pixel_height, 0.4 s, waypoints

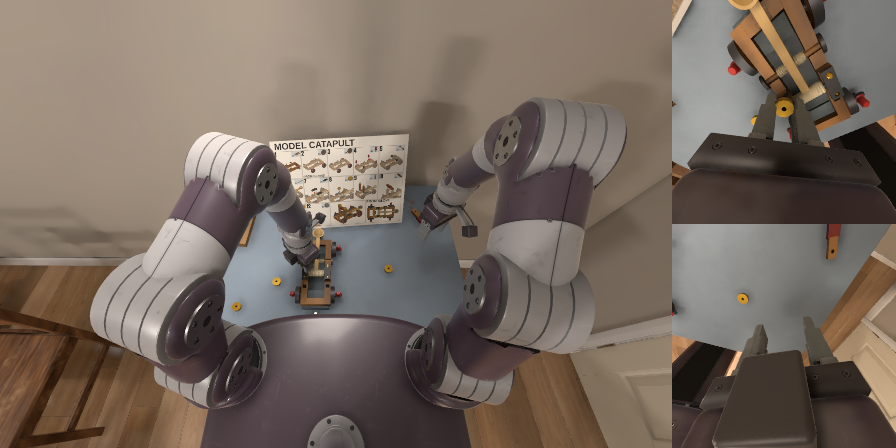R 260 635 383, -1 100 0, 85 1 52, 53. L -92 725 327, 0 100 0, 70 0 -71, 25. Base. Head 0 57. Camera 807, 0 84 54, 100 0 0

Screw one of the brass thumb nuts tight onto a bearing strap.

R430230171 L304263077500500500476 B500500500
